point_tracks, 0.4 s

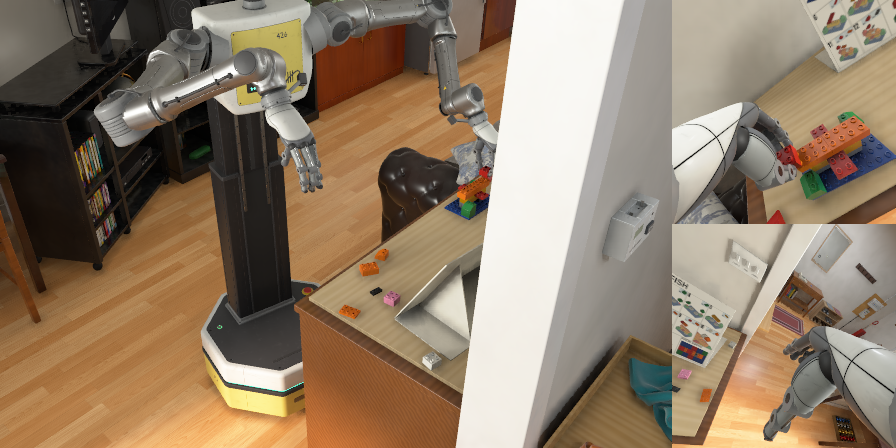R -75 -113 1452, 1 82 57, 53 48 -70, 104, tips 9 -10 133, 25 112 135, 7 113 135, -11 113 131. L 478 -174 2125, 0 82 57, -72 -39 58, 25, tips 15 -29 134, 26 -70 136, 7 -71 135, -11 -47 60. Base. Camera 1187, -2 -82 -57
0: (297.8, 120.4, 1.384)
1: (286.6, 159.0, 1.496)
2: (314.8, 183.2, 1.409)
3: (0.009, -0.010, 0.133)
4: (0.025, 0.112, 0.135)
5: (0.007, 0.113, 0.135)
6: (-0.011, 0.113, 0.131)
10: (490.4, 134.1, 2.057)
11: (479.5, 165.7, 2.138)
12: (491.6, 170.6, 2.112)
13: (0.015, -0.029, 0.134)
14: (0.026, -0.070, 0.136)
15: (0.007, -0.071, 0.135)
16: (-0.011, -0.047, 0.060)
base: (0.000, 0.000, 0.000)

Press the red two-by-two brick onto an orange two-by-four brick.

10: (490.0, 134.1, 2.056)
11: (481.1, 166.4, 2.133)
12: (489.2, 169.8, 2.115)
13: (0.018, -0.063, 0.121)
14: (0.023, -0.051, 0.129)
15: (0.006, -0.056, 0.129)
